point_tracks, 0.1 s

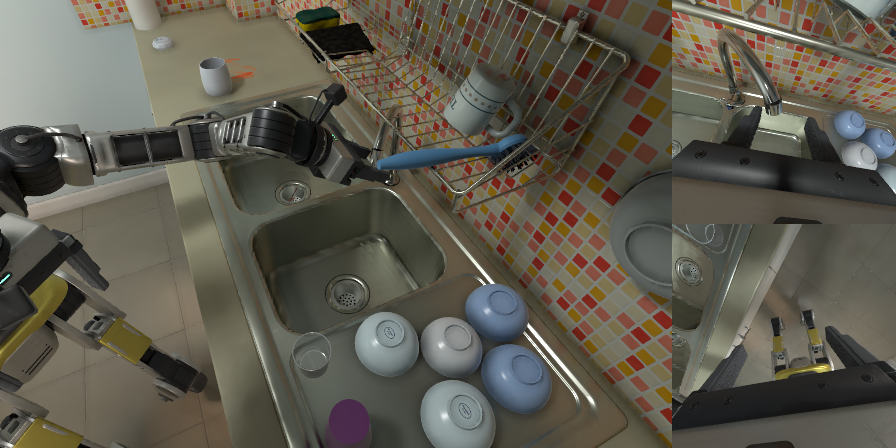R -304 111 396, 1 64 77, -35 72 -60, 110. L 64 -108 658, 75 11 65, 42 69 -59, 60. Camera 1524, -1 -64 -76
0: (-32.3, 263.3, 0.305)
1: (97.9, 276.8, 0.435)
2: (-0.3, 384.6, 0.357)
10: (318.9, 146.8, 0.579)
11: (381.9, 176.9, 0.634)
12: (360.6, 150.2, 0.682)

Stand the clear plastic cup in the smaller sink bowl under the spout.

0: (-32.9, 263.2, 0.304)
1: (97.6, 276.8, 0.435)
2: (-0.8, 384.6, 0.357)
10: (295.0, 153.0, 0.572)
11: (364.5, 189.7, 0.617)
12: (337.9, 151.4, 0.682)
